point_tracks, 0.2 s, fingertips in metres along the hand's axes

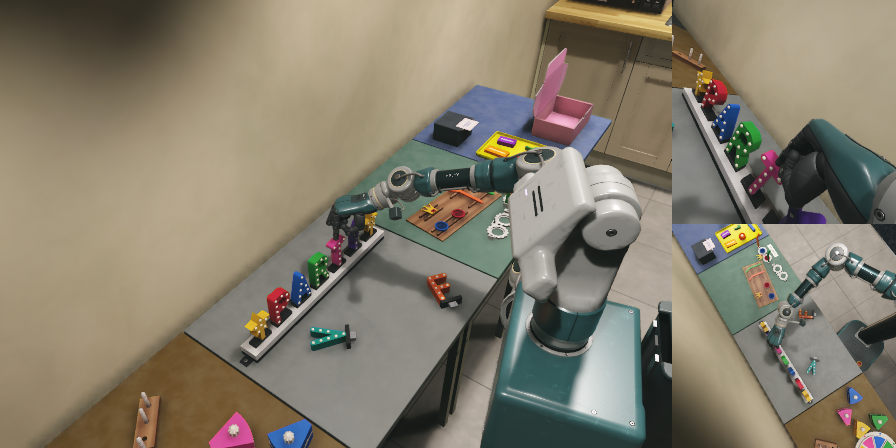R 4 31 1381, -33 76 56, -94 -29 -15, 0, tips 21 44 80, 17 49 125, 6 44 75, -10 40 66, -23 38 60. Base. Camera 1045, -4 -76 -64
0: (352.8, 198.1, 1.315)
1: (340.3, 236.2, 1.383)
2: (333.0, 233.9, 1.380)
3 thumb: (0.021, 0.044, 0.080)
4 index: (0.017, 0.049, 0.125)
5 middle: (0.006, 0.044, 0.075)
6 ring: (-0.010, 0.040, 0.066)
7 little: (-0.023, 0.038, 0.060)
base: (0.000, 0.000, 0.000)

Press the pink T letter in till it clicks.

0: (351.8, 203.1, 1.322)
1: (340.7, 241.0, 1.391)
2: (333.4, 238.9, 1.388)
4 index: (0.017, 0.047, 0.124)
7 little: (-0.023, 0.038, 0.059)
